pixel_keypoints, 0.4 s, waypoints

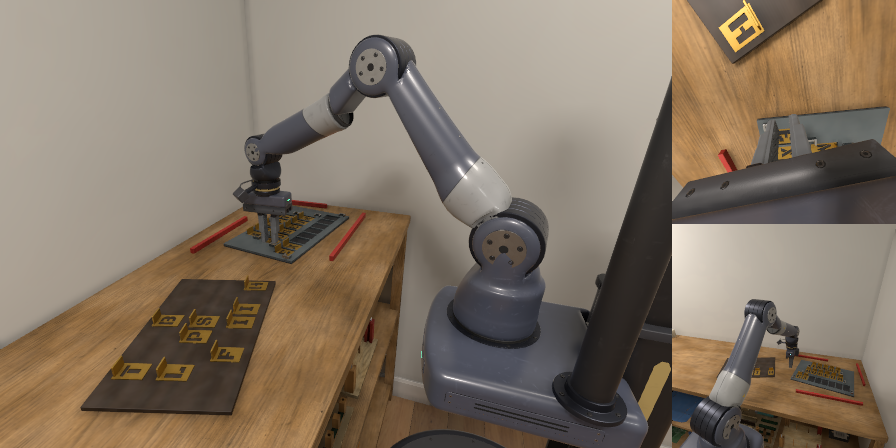R -168 34 934, -1 92 38, -96 -11 25, 17. Base. Camera 468, 1 -92 -39

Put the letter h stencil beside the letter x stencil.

R406482377419557387403556380 B500500500
